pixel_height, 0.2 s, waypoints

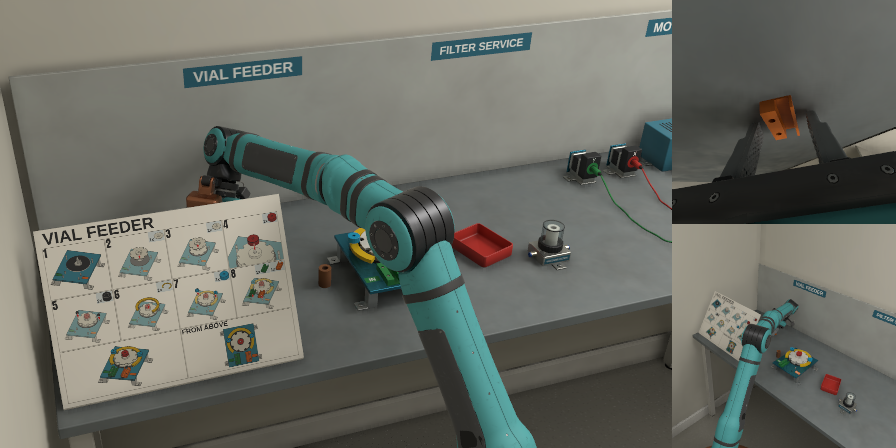R -244 994 1472, -14 86 -50, 96 0 -28, 50. Camera 1012, 1 53 85, 100 -2 0

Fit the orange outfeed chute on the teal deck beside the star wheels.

R211251018500500501469
